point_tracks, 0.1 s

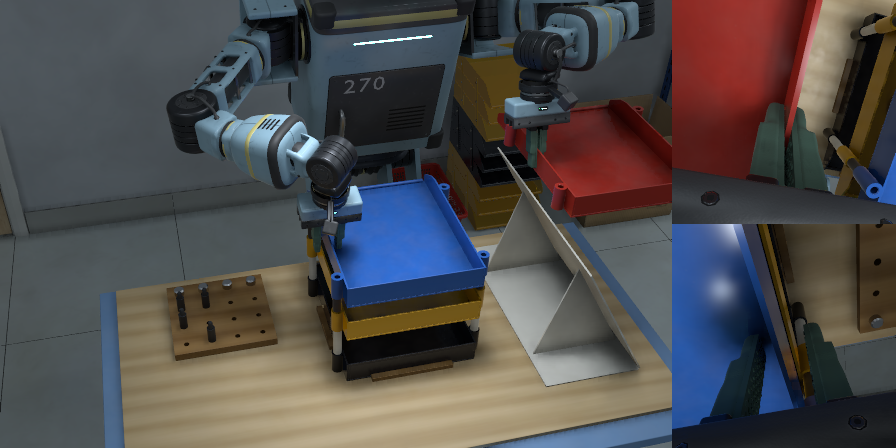R -16 36 1647, -4 68 73, -97 14 -19, 30. L 377 -120 1652, 6 92 38, -97 14 -19, 3. Base. Camera 1240, 0 -80 -60
0: (328.9, 197.2, 1.559)
1: (339.3, 239.9, 1.651)
2: (313.6, 243.8, 1.642)
10: (536.7, 97.2, 1.606)
11: (529.1, 160.0, 1.650)
12: (540.3, 158.5, 1.654)
base: (0.000, 0.000, 0.000)

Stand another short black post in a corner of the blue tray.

0: (328.1, 196.2, 1.558)
1: (338.8, 239.0, 1.650)
2: (313.1, 243.0, 1.641)
10: (535.9, 96.5, 1.605)
11: (529.7, 159.2, 1.649)
12: (539.7, 157.8, 1.653)
